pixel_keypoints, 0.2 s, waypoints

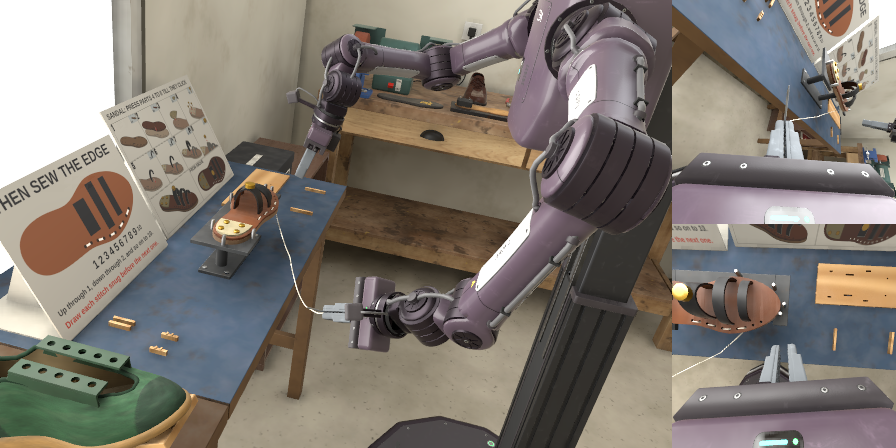R -78 -121 1295, -44 80 42, 6 -44 90, 10. L -7 150 965, -67 9 74, 12 -97 23, 1. Base. Camera 646, 14 -89 -44

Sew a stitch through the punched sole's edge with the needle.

R487351500 L544605556493601545491614544 B500500500
